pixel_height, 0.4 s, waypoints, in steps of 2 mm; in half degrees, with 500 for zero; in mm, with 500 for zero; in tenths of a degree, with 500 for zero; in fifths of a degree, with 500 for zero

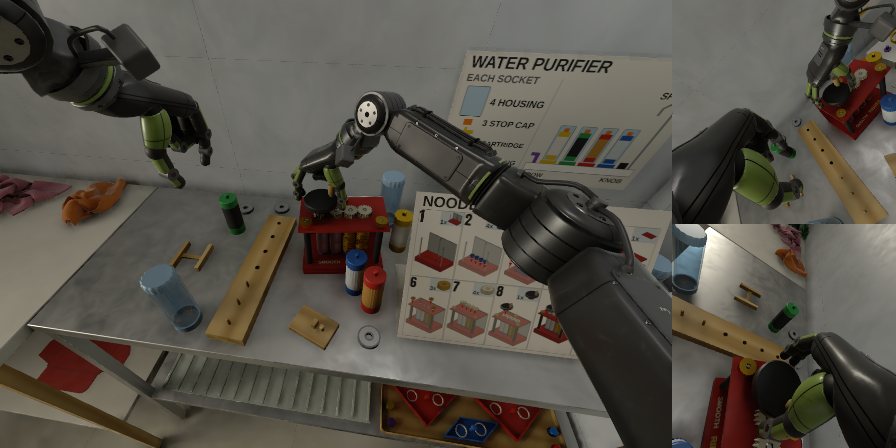R -32 388 478, -1 100 0, -92 0 40, 82, tips 15 -2 124, 24 95 126, 6 95 125, -10 41 62, -22 41 55. L -203 226 347, 1 100 0, -30 1 -95, 26, tips 15 -19 124, 15 -75 126, 6 -44 74, -10 -40 66, -21 -39 60. Base. Head 8 44. Camera 1405, 0 70 72, 100 0 0

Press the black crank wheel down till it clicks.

R319190519500500500501t500500500i500501500m500501500r500500503l501498504 L190166589500500500501t500500500i500500500m500500500r500500500l500500499 B500500500
